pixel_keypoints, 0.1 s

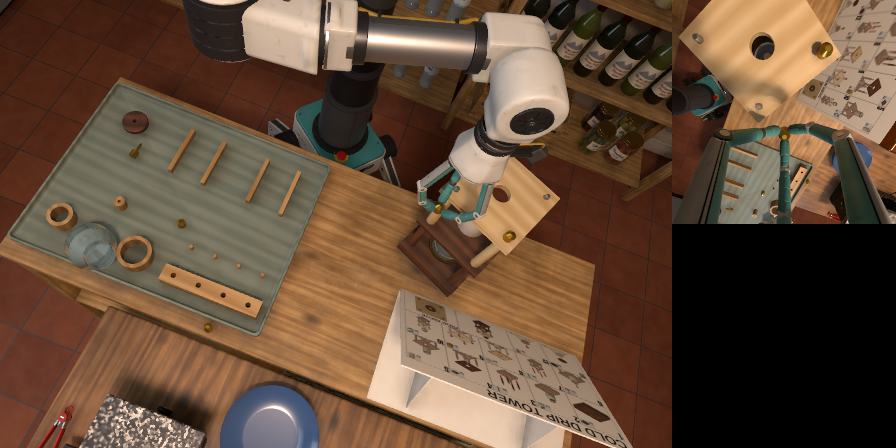R 176 -31 823, -15 40 90, -42 80 -42, 14, tips 0 -13 199, 12 6 199, -11 8 199. Base. Camera 1037, 15 -38 -91

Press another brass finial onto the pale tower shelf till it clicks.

R659371484628423484624437491t500504499i494496498m505497498
